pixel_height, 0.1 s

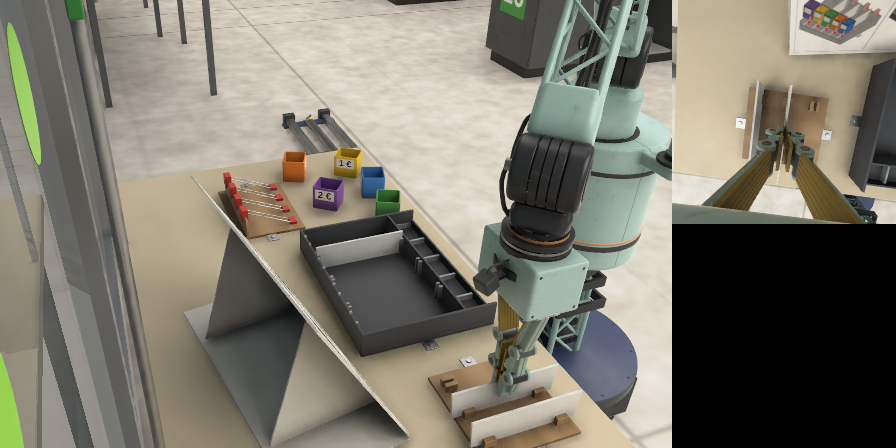R 259 698 690, 0 100 -1, -35 1 94, 3. Camera 754, 1 53 85, 100 -1 0

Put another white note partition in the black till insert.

R506374063500500500498
